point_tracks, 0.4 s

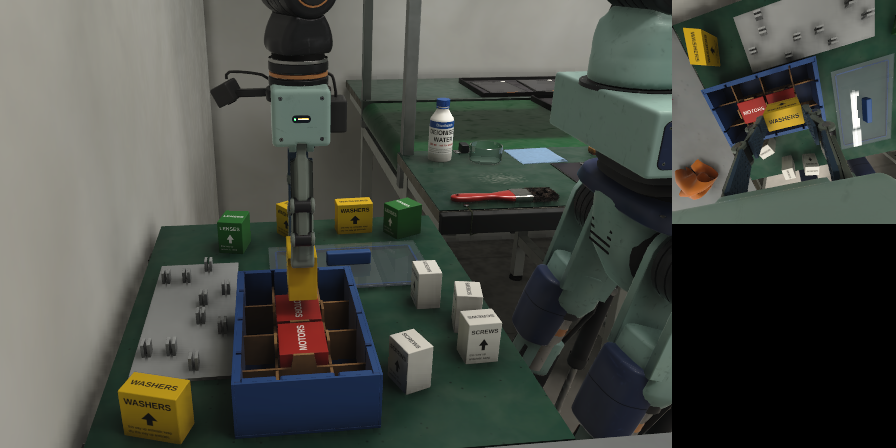R -42 15 750, -1 92 39, -11 -39 91, 61. Camera 1217, 0 -92 -39
0: (298.3, 136.4, 0.703)
1: (301.7, 250.5, 0.713)
2: (297.7, 222.2, 0.787)

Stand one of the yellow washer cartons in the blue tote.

0: (340.5, 153.6, 0.647)
1: (343.6, 275.1, 0.661)
2: (335.9, 245.8, 0.727)
